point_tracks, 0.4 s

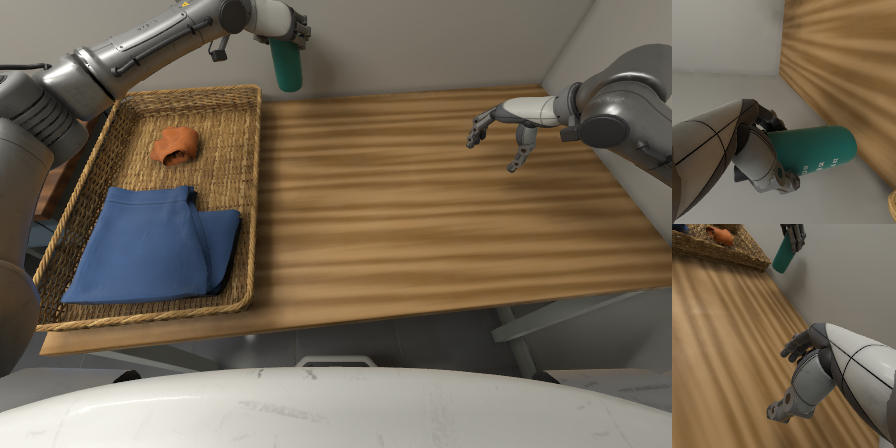R 326 -147 604, 0 53 85, -58 -69 43, 77, tips 11 4 134, 25 97 136, 6 98 135, -11 98 131. L -127 -441 702, 0 -28 96, -100 1 0, 66, tips 12 -11 134, 25 -92 136, 6 -93 136, -11 -90 131. Base. Head 0 58. Camera 1361, 0 -52 -85
0: (523.0, 101.9, 0.501)
1: (511.0, 166.8, 0.583)
2: (472.9, 139.3, 0.624)
3: (0.011, 0.004, 0.134)
4: (0.025, 0.097, 0.136)
5: (0.006, 0.098, 0.135)
6: (-0.011, 0.098, 0.131)
10: (272.3, 22.1, 0.587)
11: (264.8, 41.2, 0.702)
12: (300.2, 40.9, 0.702)
13: (0.012, -0.011, 0.134)
14: (0.025, -0.092, 0.136)
15: (0.006, -0.093, 0.136)
16: (-0.011, -0.090, 0.131)
base: (0.000, 0.000, 0.000)
head: (0.002, 1.014)

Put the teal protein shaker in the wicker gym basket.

0: (523.0, 101.9, 0.501)
1: (510.9, 166.8, 0.583)
2: (472.9, 139.3, 0.624)
3: (0.011, 0.005, 0.134)
4: (0.025, 0.098, 0.136)
5: (0.006, 0.097, 0.135)
10: (254.9, 21.2, 0.572)
11: (253.2, 40.8, 0.687)
12: (283.3, 40.6, 0.687)
13: (0.012, -0.035, 0.130)
14: (0.025, -0.079, 0.135)
15: (0.006, -0.084, 0.135)
16: (-0.011, -0.088, 0.131)
